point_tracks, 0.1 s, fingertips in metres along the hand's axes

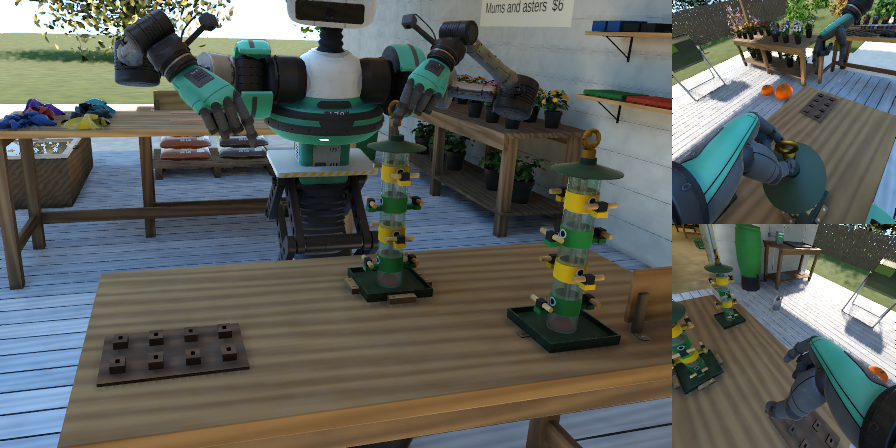R -170 -151 1039, 29 78 56, 69 23 -68, 45, tips 15 6 125, 15 88 126, 7 43 74, -10 40 66, -21 39 59. L 128 -216 1223, -45 81 38, 25 -29 92, 6, tips 15 -33 124, 16 -64 125, 7 -45 63, -10 -43 56, -22 -42 51. Base. Camera 546, 3 -95 -31
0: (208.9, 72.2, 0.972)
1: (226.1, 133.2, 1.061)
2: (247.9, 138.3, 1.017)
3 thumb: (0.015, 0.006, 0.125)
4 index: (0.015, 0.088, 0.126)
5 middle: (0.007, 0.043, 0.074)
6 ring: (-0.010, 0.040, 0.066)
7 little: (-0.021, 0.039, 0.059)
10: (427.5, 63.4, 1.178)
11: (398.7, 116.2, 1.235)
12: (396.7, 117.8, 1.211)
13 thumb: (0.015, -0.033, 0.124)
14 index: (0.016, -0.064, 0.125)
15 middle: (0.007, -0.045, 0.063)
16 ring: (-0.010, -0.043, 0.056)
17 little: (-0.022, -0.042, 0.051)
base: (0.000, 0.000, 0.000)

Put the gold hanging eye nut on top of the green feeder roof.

0: (208.7, 72.3, 0.972)
1: (225.9, 133.3, 1.061)
2: (247.8, 138.5, 1.017)
6 ring: (-0.010, 0.041, 0.066)
7 little: (-0.021, 0.039, 0.058)
10: (429.5, 67.0, 1.188)
11: (400.7, 119.3, 1.243)
12: (399.2, 120.6, 1.225)
13 thumb: (0.016, -0.045, 0.120)
14 index: (0.016, -0.053, 0.122)
16 ring: (-0.010, -0.044, 0.055)
17 little: (-0.021, -0.041, 0.051)
